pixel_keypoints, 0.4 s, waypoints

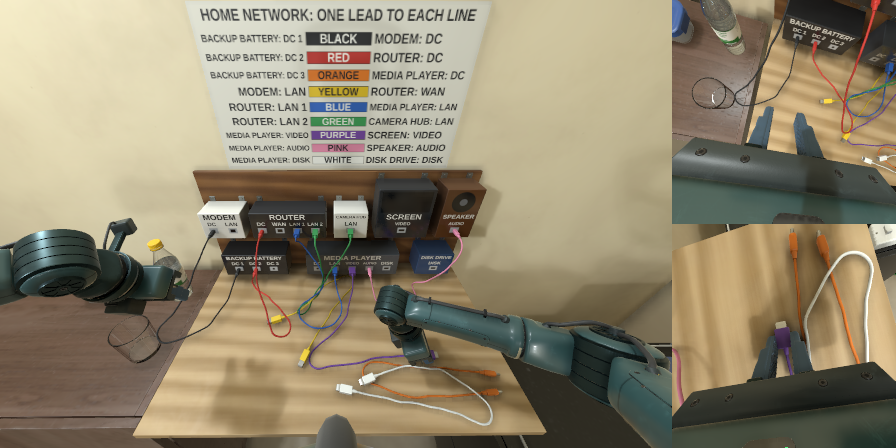R 216 309 563, 50 72 48, -1 56 -83, 19. L -318 137 455, 0 45 89, 100 -1 1, 30. Base. Head 0 34. Camera 588, 0 -83 -56

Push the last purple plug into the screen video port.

R573628461587658465591670493 L287582501 B500500500
